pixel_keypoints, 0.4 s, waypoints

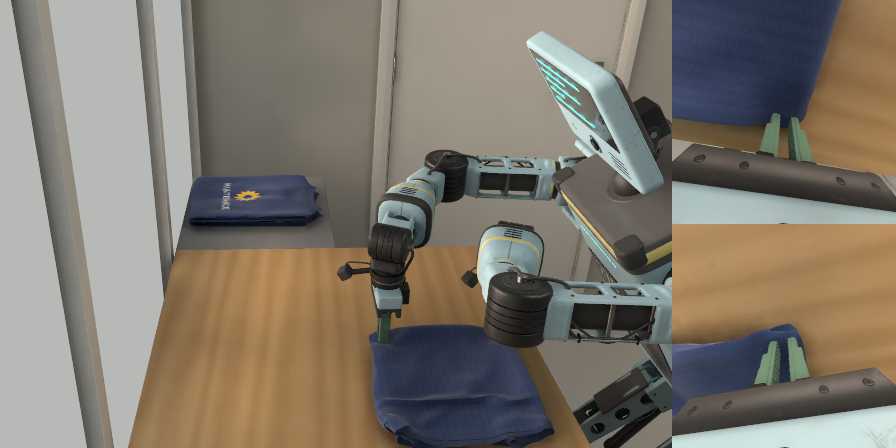R 96 222 1461, -3 89 45, -7 -45 89, 13. L 337 218 1486, -4 89 45, -7 -45 89, 13. Base. Camera 874, 3 -89 -45

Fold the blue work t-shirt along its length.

R548583499547664501545652498 L668579498657645500662661496 B500500500
